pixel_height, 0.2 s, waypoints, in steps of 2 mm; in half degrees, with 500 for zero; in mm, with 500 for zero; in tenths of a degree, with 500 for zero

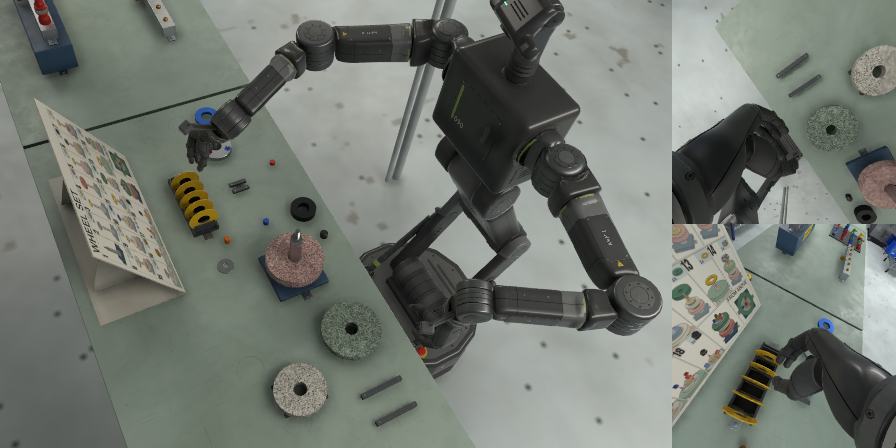R -213 1282 1036, -16 95 -29, -49 18 86, 20, tips 15 29 124, 23 63 126, 6 64 125, -10 40 66, -21 39 60. L 320 1247 606, -43 65 62, -32 -76 57, 43, tips 15 -18 125, 21 -76 125, 4 -76 125, -12 -77 122, -28 -79 109. Base. Camera 2294, 9 82 56, 99 -11 0

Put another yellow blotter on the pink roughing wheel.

R189157502511503512499t501501500i500500500m500500500r500500500l500500500 L415320523500500500499t500500500i500500500m500500501r500500500l500500500 B500499501
